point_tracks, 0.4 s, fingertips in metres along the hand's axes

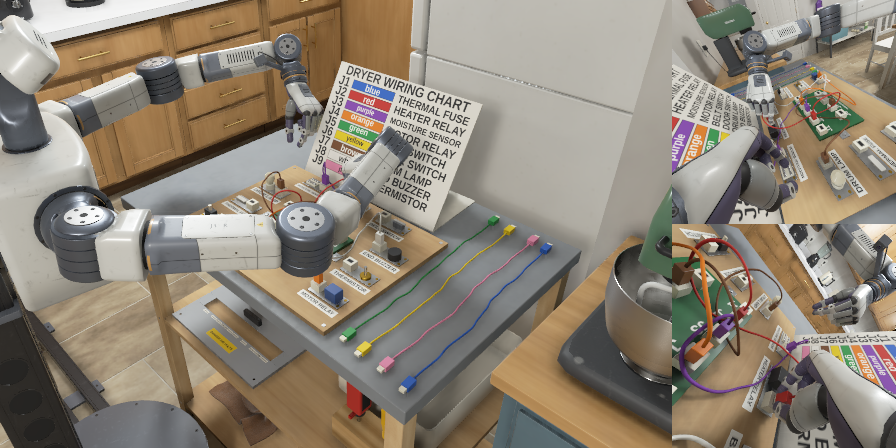R 58 -65 1385, 14 66 74, -65 -50 57, 2, tips 13 35 124, 16 59 125, 7 45 63, -10 43 56, -22 41 51. L -101 -210 1471, -23 91 35, -70 -40 59, 10, tips 15 -29 125, 15 -64 125, 6 -43 74, -10 -40 66, -22 -39 59. Base. Camera 789, -2 -82 -57
0: (353.5, 157.2, 1.296)
1: (362.8, 197.4, 1.378)
2: (356.4, 192.9, 1.391)
3 thumb: (0.013, 0.035, 0.124)
4 index: (0.016, 0.059, 0.125)
5 middle: (0.007, 0.045, 0.063)
6 ring: (-0.010, 0.043, 0.056)
7 little: (-0.022, 0.041, 0.051)
10: (304.6, 91.1, 1.430)
11: (290.7, 136.8, 1.480)
12: (298.6, 140.6, 1.463)
13 thumb: (0.015, -0.029, 0.125)
14 index: (0.015, -0.064, 0.125)
15 middle: (0.006, -0.043, 0.074)
16 ring: (-0.010, -0.040, 0.066)
17 little: (-0.022, -0.039, 0.059)
base: (0.000, 0.000, 0.000)

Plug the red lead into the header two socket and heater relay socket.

0: (355.9, 162.7, 1.304)
1: (363.6, 201.8, 1.388)
2: (357.9, 197.7, 1.399)
3 thumb: (0.019, 0.065, 0.109)
4 index: (0.022, 0.028, 0.109)
10: (305.2, 91.4, 1.431)
11: (291.2, 137.0, 1.481)
12: (299.1, 140.8, 1.464)
15 middle: (0.006, -0.044, 0.074)
17 little: (-0.021, -0.039, 0.059)
